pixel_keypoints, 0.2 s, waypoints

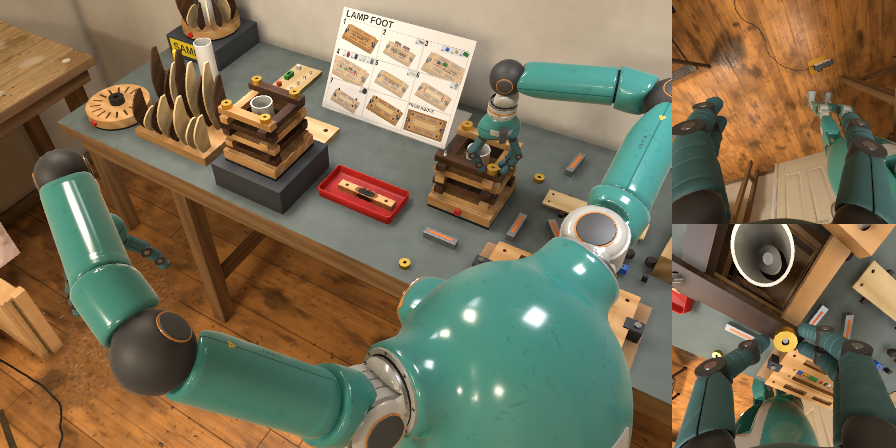R 359 -133 1381, 6 69 72, 100 -5 -3, 30, tips 0 -24 145, 12 23 146, -12 23 147. L -351 95 975, 6 68 73, 84 -42 33, 126, tips 0 75 145, 12 -74 147, -12 -74 147. Base. Camera 1112, -5 -69 -73

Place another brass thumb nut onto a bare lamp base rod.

R661349500641413500666411500t500497500i500503500m500503500 L258512500 B500500500
